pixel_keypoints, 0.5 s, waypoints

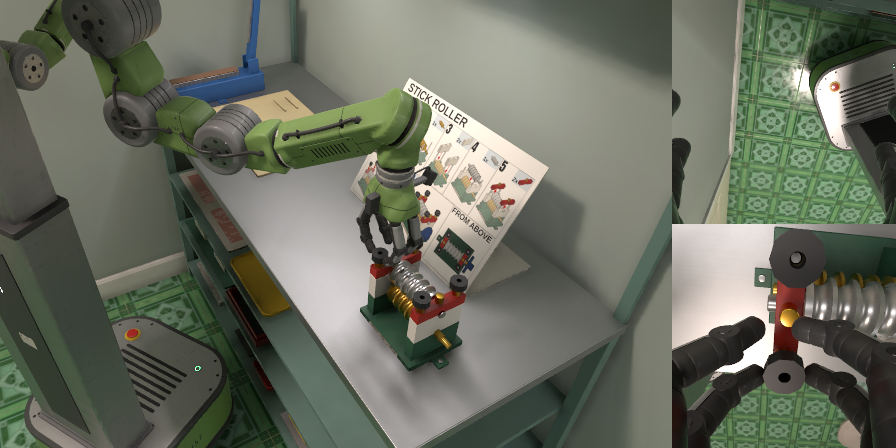R 90 43 974, -1 77 63, 60 51 -61, 16, tips 19 -19 144, 18 13 143, -18 21 146, -18 -21 146. L -595 -401 1495, -2 77 63, 63 50 -60, 126, tips 18 74 147, 18 -74 147, -18 -74 147, -18 74 147. Base. Camera 809, 2 -77 -63

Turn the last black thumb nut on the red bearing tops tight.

R553450505532524504563541505t500490503i500516504m500507502r500494501 L268210500
